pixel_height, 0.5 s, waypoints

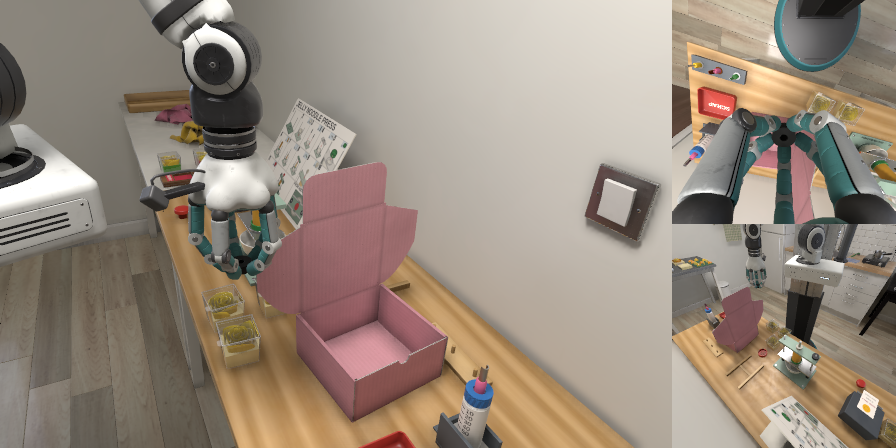R -115 328 522, 1 100 0, 18 0 98, 25, tips 0 -20 146, 18 -6 146, 12 17 146, -12 16 146, -19 -6 146. Base. Camera 606, 1 46 89, 100 -3 0

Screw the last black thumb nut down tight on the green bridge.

R234219279500423501485t500507497i490503495m494492495r506491495l510504495 B500500500
